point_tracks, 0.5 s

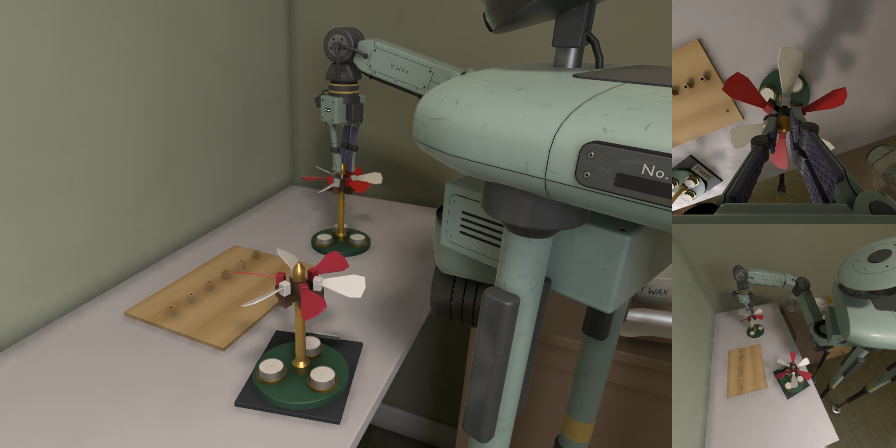R 13 -133 1109, -2 92 39, 76 -24 60, 14. Base. Camera 1362, 1 -92 -39
0: (342.3, 107.2, 1.062)
1: (335.1, 163.7, 1.099)
2: (346.9, 161.1, 1.119)
base: (0.000, 0.000, 0.000)

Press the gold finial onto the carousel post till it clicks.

0: (341.9, 112.2, 1.066)
1: (337.2, 167.8, 1.107)
2: (344.1, 166.2, 1.119)
